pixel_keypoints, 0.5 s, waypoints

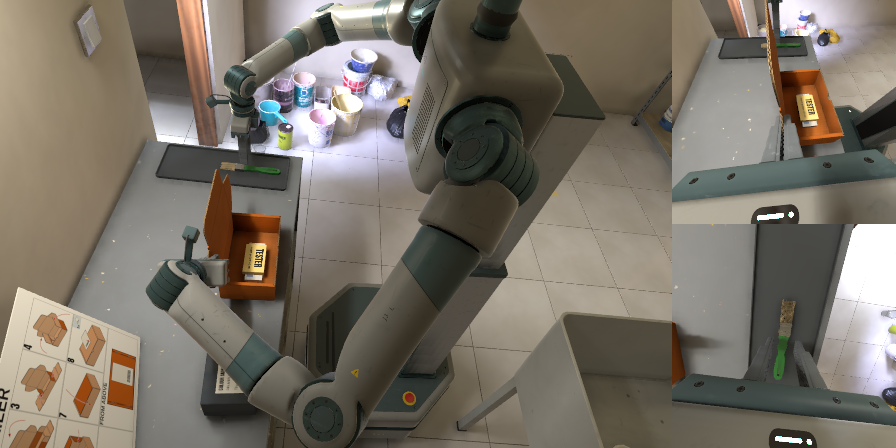R -281 -213 1375, -11 63 77, 4 -77 64, 38. L -283 84 1019, -2 -9 100, 100 0 2, 2. Base. Camera 1012, 12 -64 -76

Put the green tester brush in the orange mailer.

R407362516 L362568501381553501374553501 B500500500
